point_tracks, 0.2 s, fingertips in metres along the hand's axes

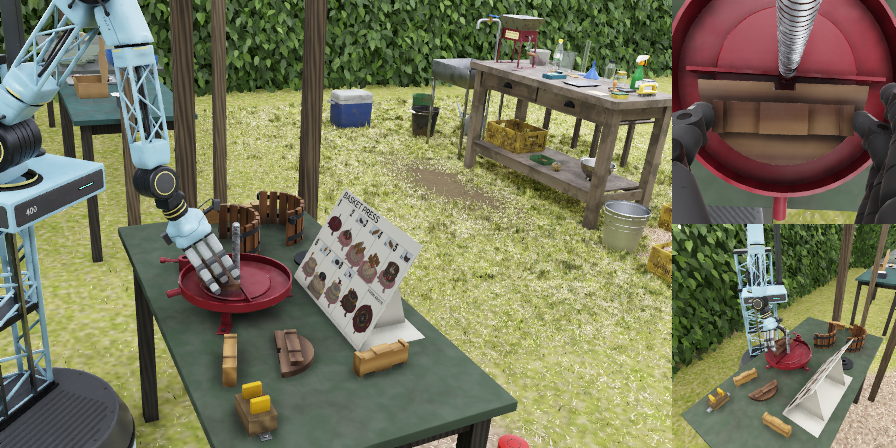R -318 104 1733, 39 74 55, 44 37 -82, 128, tips 0 -77 177, 30 95 176, 0 75 179, -30 108 170. Base. Camera 909, 6 -92 -38
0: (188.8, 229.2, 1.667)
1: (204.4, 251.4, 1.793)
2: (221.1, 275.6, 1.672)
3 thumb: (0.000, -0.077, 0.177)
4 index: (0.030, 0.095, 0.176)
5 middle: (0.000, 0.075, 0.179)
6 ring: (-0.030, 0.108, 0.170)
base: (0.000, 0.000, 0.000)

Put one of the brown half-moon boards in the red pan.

0: (188.9, 230.0, 1.668)
1: (205.3, 253.4, 1.788)
2: (220.3, 275.1, 1.679)
3 thumb: (0.000, -0.049, 0.179)
4 index: (0.030, 0.095, 0.177)
5 middle: (0.000, 0.029, 0.178)
6 ring: (-0.030, 0.108, 0.171)
